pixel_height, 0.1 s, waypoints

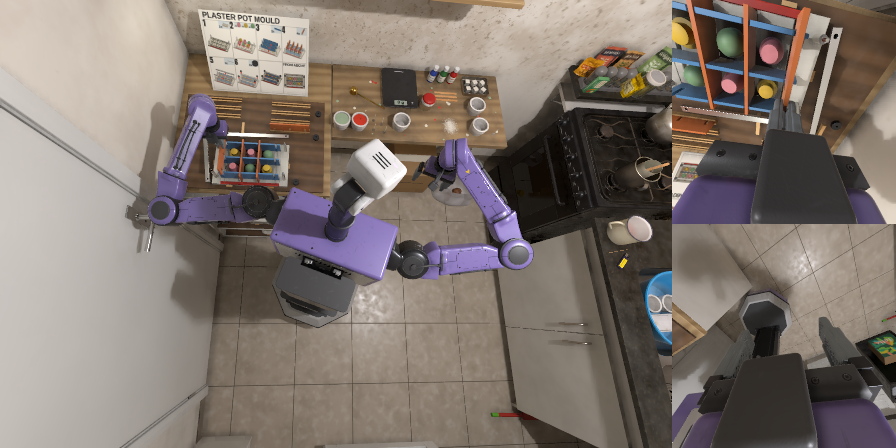R 425 964 440, 0 100 0, 94 0 -35, 94. L -338 1061 604, 1 100 0, -100 1 0, 5. Base. Camera 1193, 9 96 27, 100 -10 0

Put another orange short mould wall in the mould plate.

R428181230500500500500 L220143128500500500495 B500500500
